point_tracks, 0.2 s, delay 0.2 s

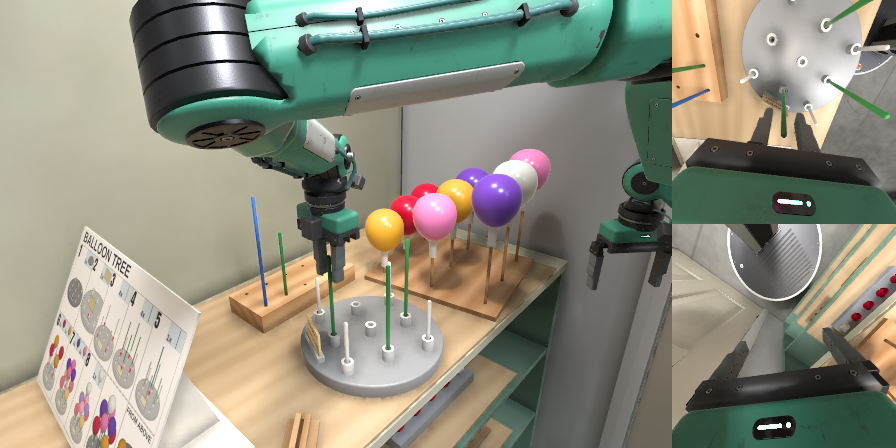R 556 110 817, 5 92 39, -100 5 1, 110. L -11 84 755, 5 92 38, 67 25 -70, 33. Base. Camera 569, -5 -92 -39
0: (637.1, 222.9, 0.770)
1: (656.5, 278.3, 0.816)
2: (588.8, 281.5, 0.818)
10: (325.2, 207.1, 0.709)
11: (338.9, 275.2, 0.736)
12: (319.4, 265.3, 0.773)
base: (0.000, 0.000, 0.000)

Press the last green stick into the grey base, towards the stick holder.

0: (637.0, 223.0, 0.770)
1: (656.4, 278.4, 0.817)
2: (588.8, 281.5, 0.818)
10: (325.0, 201.2, 0.705)
11: (338.5, 270.0, 0.732)
12: (318.9, 260.3, 0.769)
